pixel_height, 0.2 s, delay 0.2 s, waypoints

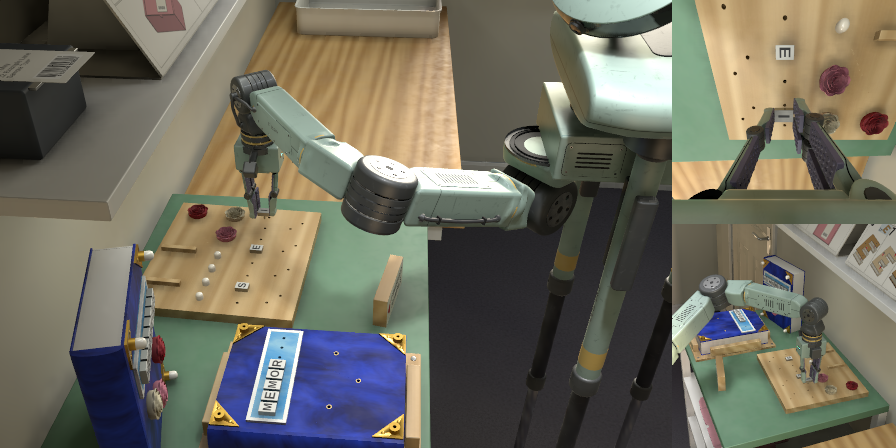R -149 790 1166, 0 100 0, -99 0 14, 23. Base. Camera 867, 0 58 81, 100 1 0

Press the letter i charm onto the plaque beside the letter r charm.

R262197143499500500477 B500499500
